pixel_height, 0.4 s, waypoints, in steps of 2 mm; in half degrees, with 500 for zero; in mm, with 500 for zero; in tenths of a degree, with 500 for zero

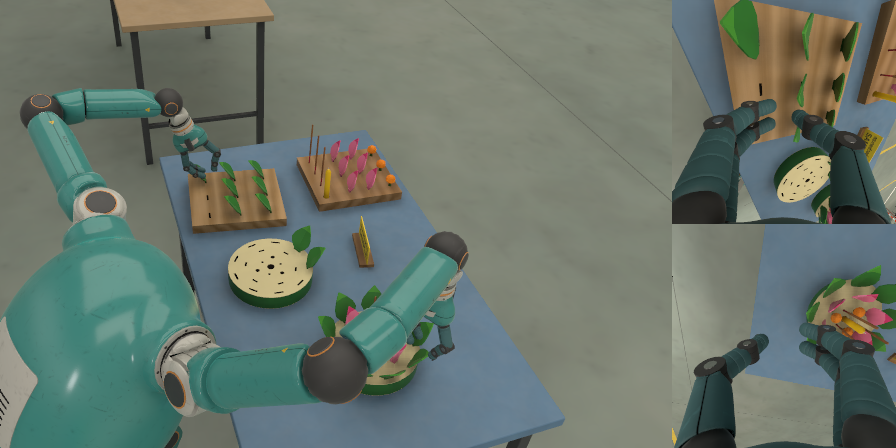R 243 996 839, 0 100 -1, -61 1 79, 34, tips 0 -26 146, 12 25 147, -12 25 147. L -270 1131 1535, 36 93 10, 91 -37 17, 17, tips 0 17 145, 12 -16 147, -12 -17 147. Base. Camera 2024, 5 65 76, 100 -8 0

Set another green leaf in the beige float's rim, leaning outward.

R423343514500500500499t500500500i500500500m500500500 L181156439504498472501t500500500i500499500m500499500 B500500500
